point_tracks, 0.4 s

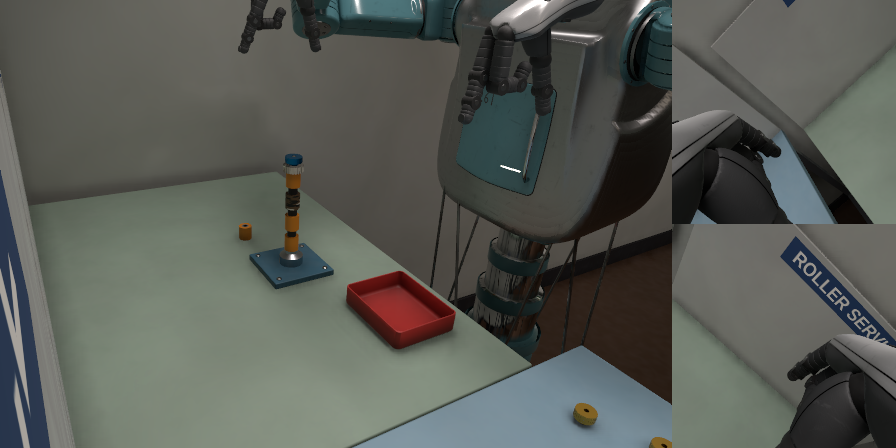R -83 -268 796, -6 90 43, -86 17 -48, 72, tips 15 -12 123, 15 105 124, 6 44 75. L 183 -123 572, -6 90 43, 86 -17 48, 71, tips 15 12 123, 16 -104 124, 6 -43 75. Base. Camera 514, 6 -90 -43
0: (280.5, -46.3, 0.745)
1: (306.6, 43.2, 0.818)
2: (250.7, 44.0, 0.774)
3: (0.015, -0.012, 0.123)
4: (0.015, 0.105, 0.124)
5: (0.006, 0.044, 0.075)
10: (529.7, -14.6, 0.520)
11: (534.4, 105.0, 0.594)
12: (474.3, 110.8, 0.550)
13: (0.015, 0.012, 0.123)
14: (0.016, -0.104, 0.124)
15: (0.006, -0.043, 0.075)
base: (0.000, 0.000, 0.000)

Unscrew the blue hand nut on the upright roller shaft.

0: (280.4, -24.0, 0.772)
1: (304.6, 61.0, 0.839)
2: (259.9, 63.6, 0.797)
3: (0.015, -0.004, 0.124)
4: (0.015, 0.091, 0.125)
10: (505.0, 5.5, 0.547)
11: (503.5, 116.1, 0.624)
12: (451.9, 121.4, 0.585)
13: (0.015, 0.004, 0.124)
14: (0.016, -0.094, 0.125)
